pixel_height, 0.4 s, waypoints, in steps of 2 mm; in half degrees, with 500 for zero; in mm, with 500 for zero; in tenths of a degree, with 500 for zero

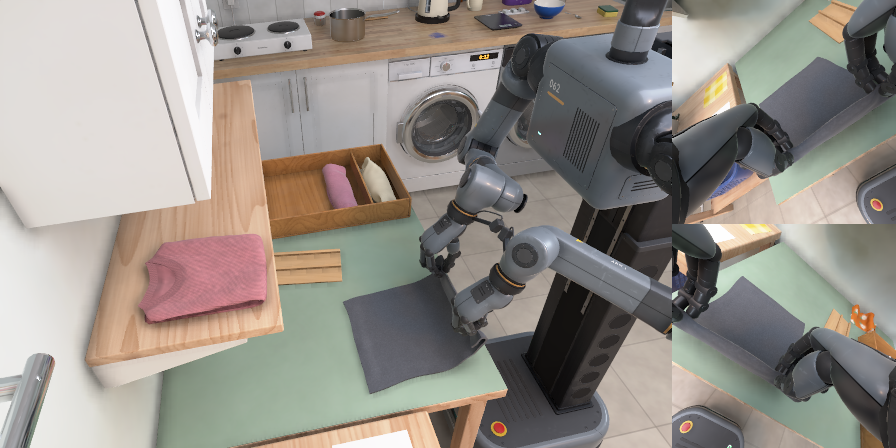R 211 783 764, 20 98 1, -97 19 -17, 0, tips 18 41 122, 25 59 124, 6 56 123, -14 43 56. L 244 781 604, 18 98 7, 96 -19 18, 1, tips 17 -39 122, 24 -58 125, 6 -57 124, -14 -42 56. Base. Camera 1699, -3 64 77, 100 5 0

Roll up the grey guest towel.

R448273446502500489500t501513495i499492497m500494497r500500500 L478329447503500489499t501487495i499510496m500506497r500500500 B500500500
